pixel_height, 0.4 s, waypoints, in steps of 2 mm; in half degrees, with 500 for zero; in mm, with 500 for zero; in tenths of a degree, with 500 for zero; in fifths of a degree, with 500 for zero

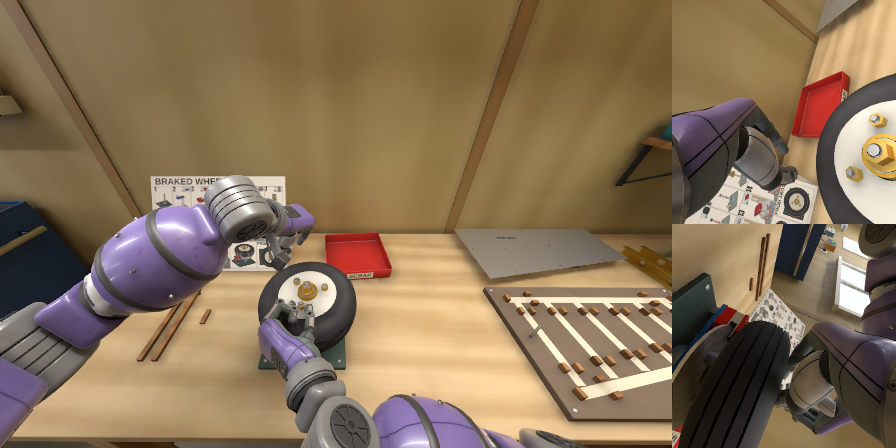R -69 368 257, 17 24 95, -98 -5 19, 8, tips 15 30 124, 16 63 126, 7 44 74, -10 41 66. L -94 326 391, -23 92 33, -65 11 -76, 9, tips 15 -29 124, 15 -64 125, 6 -43 74, -10 -40 66. Base. Head 0 34. Camera 1358, 0 56 83, 100 0 0

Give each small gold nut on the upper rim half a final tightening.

R299306494500500500501t500499500i500500500m500500500r500500500 L294244516t500500500i500500500m500500499r500500500 B500500500
